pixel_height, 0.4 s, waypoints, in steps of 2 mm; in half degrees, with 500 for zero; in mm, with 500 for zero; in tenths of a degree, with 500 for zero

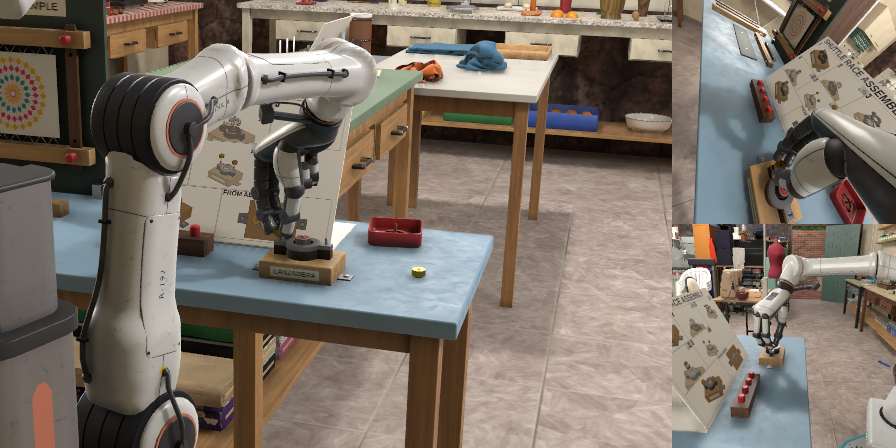R -75 454 1518, 0 100 -1, -53 1 85, 10, tips 21 51 176, 34 82 178, 9 84 177, -14 61 79, -31 60 72. Base. Camera 1334, 1 29 96, 100 -3 0

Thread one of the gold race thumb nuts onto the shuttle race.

R280225438500500500490t503513496i498493498m500495498r500500500l501499501 B500500500
